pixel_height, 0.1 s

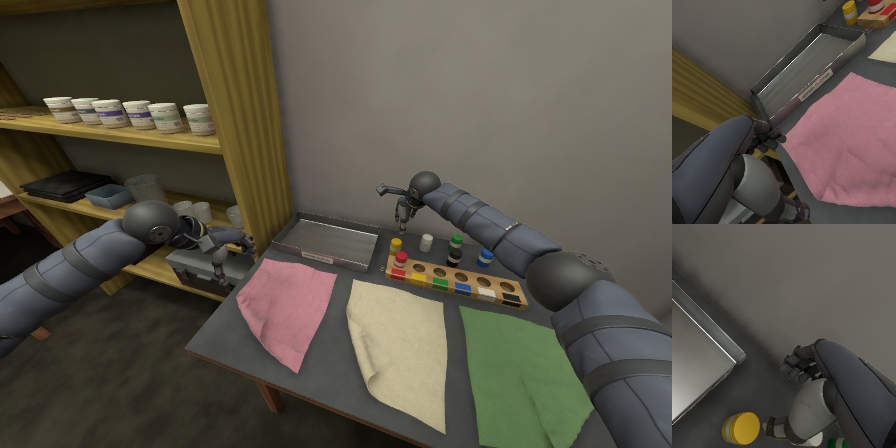R 216 442 608, 0 100 0, 12 0 99, 58, tips 15 10 124, 21 83 126, 4 83 126, -12 84 122, -28 86 109. L -245 410 394, 0 100 1, -45 1 -89, 79, tips 15 1 125, 21 -94 126, 4 -94 125, -12 -95 122, -28 -95 107. Base. Camera 533, 0 58 81, 100 0 0

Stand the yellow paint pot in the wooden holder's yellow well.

R397229091500503500500t500500500i500500500m500500500r500500500l500500500 L237264123500500500499t500500500i500500500m500500500r500500500l500500500 B500500500
